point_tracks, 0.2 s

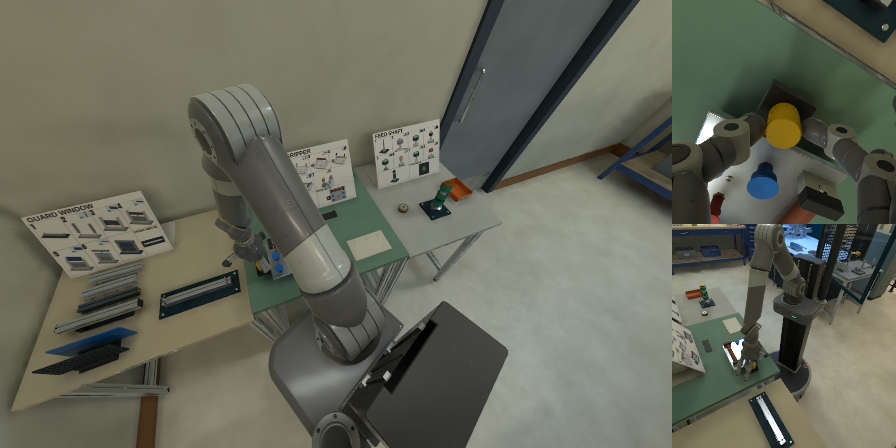R -303 157 889, 0 60 80, -74 -54 40, 31, tips 0 -29 175, 30 99 175, 0 25 178, -30 95 177. Base. Head -45 53. Camera 885, 0 -60 -80
0: (249.5, 247.1, 0.793)
1: (262.6, 266.6, 0.879)
2: (254.9, 258.8, 0.900)
3: (0.000, -0.029, 0.175)
4: (0.030, 0.099, 0.175)
5: (0.000, 0.025, 0.178)
6: (-0.030, 0.095, 0.177)
base: (0.000, 0.000, 0.000)
head: (-0.792, 0.925)

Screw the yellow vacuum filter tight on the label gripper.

0: (249.3, 247.2, 0.793)
1: (263.2, 267.4, 0.877)
2: (254.0, 258.2, 0.901)
3: (0.000, -0.032, 0.175)
4: (0.030, 0.115, 0.165)
5: (0.000, 0.031, 0.177)
6: (-0.030, 0.113, 0.167)
base: (0.000, 0.000, 0.001)
